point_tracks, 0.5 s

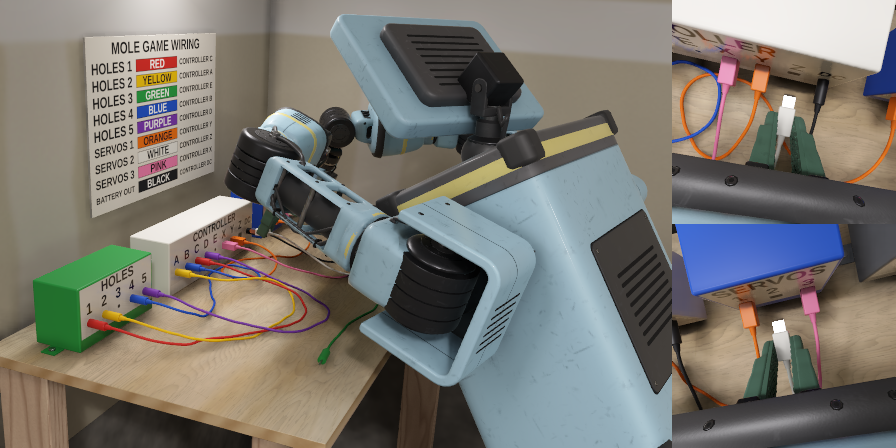R -85 -34 1583, -42 82 40, 35 -26 90, 15. L -141 10 1438, -43 81 39, 35 -25 90, 15. Base. Camera 506, 6 -95 -30
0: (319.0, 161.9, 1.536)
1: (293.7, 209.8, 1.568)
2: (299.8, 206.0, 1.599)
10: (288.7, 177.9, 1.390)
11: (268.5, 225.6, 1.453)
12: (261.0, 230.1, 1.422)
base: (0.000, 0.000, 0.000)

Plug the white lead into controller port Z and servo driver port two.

0: (315.5, 164.0, 1.540)
1: (291.6, 210.9, 1.579)
2: (295.3, 208.6, 1.597)
10: (285.3, 179.9, 1.394)
11: (263.8, 228.3, 1.450)
12: (259.4, 230.9, 1.432)
